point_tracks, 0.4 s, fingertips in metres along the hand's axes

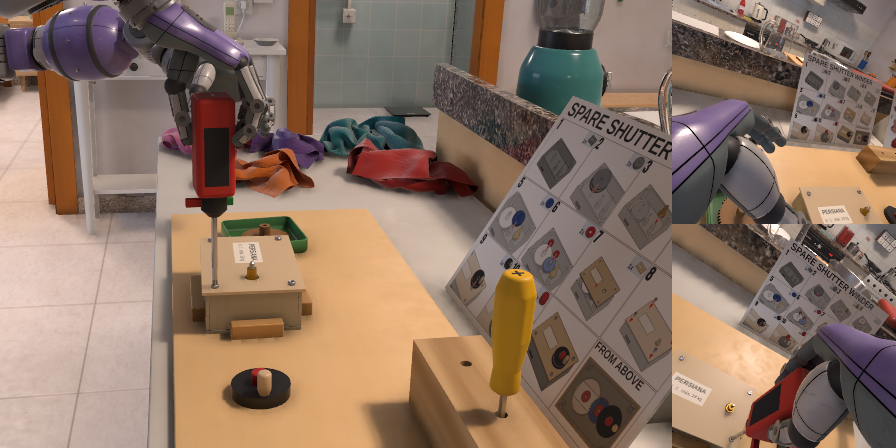R -130 -99 875, -2 95 32, 100 0 8, 36, tips 9 18 124, 21 67 125, 5 71 125, -13 73 120. L -151 -149 1146, 15 79 -59, -98 4 -19, 85, tips 15 3 125, 21 -96 126, 4 -97 125, -12 -98 122. Base. Camera 445, 3 -94 -33
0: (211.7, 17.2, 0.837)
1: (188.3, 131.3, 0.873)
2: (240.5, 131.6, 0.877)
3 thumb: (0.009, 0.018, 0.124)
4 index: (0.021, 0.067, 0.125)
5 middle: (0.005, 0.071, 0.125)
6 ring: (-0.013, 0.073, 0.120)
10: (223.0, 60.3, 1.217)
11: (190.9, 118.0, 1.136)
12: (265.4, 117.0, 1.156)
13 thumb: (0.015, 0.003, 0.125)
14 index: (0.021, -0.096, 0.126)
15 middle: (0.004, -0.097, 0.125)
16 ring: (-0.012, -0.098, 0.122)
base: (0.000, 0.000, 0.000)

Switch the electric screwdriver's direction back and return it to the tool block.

0: (210.2, 15.6, 0.836)
1: (194.0, 130.8, 0.869)
2: (232.1, 129.3, 0.880)
3 thumb: (0.029, 0.064, 0.106)
4 index: (0.020, 0.050, 0.120)
5 middle: (0.004, 0.057, 0.121)
6 ring: (-0.013, 0.063, 0.118)
10: (223.6, 60.4, 1.217)
11: (191.6, 118.1, 1.136)
12: (265.8, 117.2, 1.156)
13 thumb: (0.015, 0.004, 0.124)
